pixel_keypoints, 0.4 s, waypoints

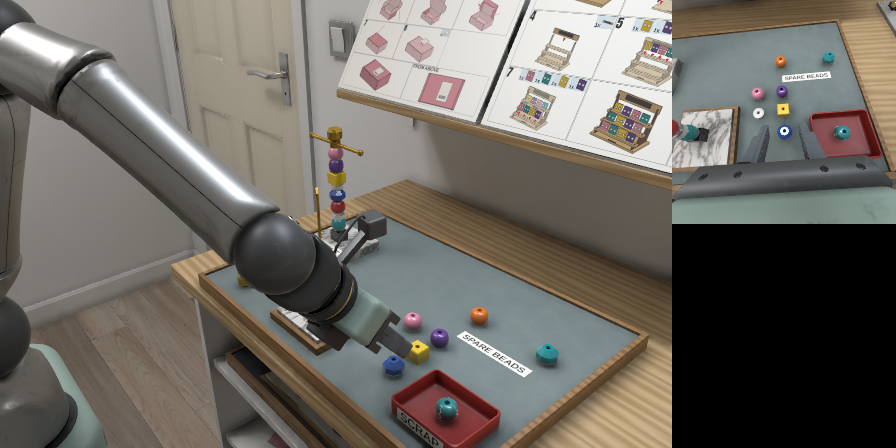R 62 137 714, 54 49 69, 62 33 -71, 42. Camera 525, -4 -90 -44

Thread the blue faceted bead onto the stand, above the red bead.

R506651542541686536574722538
